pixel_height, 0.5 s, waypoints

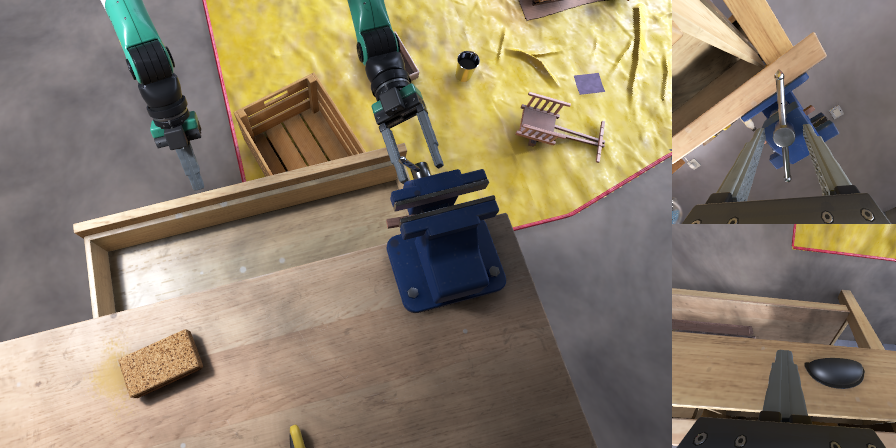R -291 957 408, 15 83 -54, 97 0 25, 0. L 120 805 366, 26 0 -97, 85 -48 22, 52. Base. Camera 1010, -2 95 32, 100 2 0

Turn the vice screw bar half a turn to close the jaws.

R196182052 L419168204500500500457 B500500500
